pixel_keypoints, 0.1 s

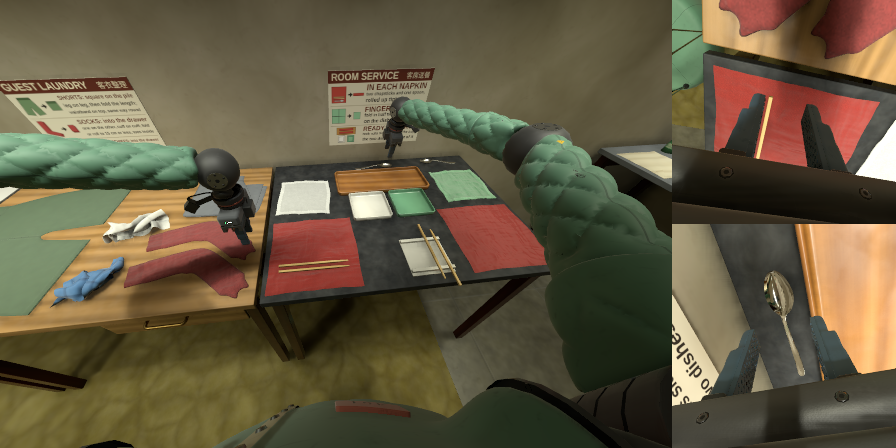R 248 -344 1052, -3 48 87, 10 87 -48, 48. L -249 29 624, 0 68 73, -11 -72 68, 35. Base. Head -7 46. Camera 1433, 0 -69 -72

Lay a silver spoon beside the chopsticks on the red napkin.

R555361510548386506550398513 L396466500 B500500500 E500500
